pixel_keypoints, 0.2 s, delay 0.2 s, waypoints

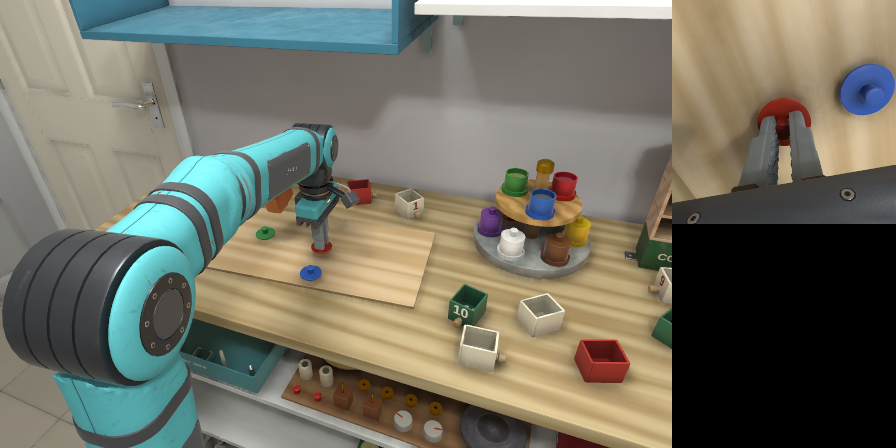R -31 37 1009, 6 82 57, -39 54 -74, 11. Camera 641, -6 -82 -57

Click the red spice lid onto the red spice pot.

R518413476523485473519492481
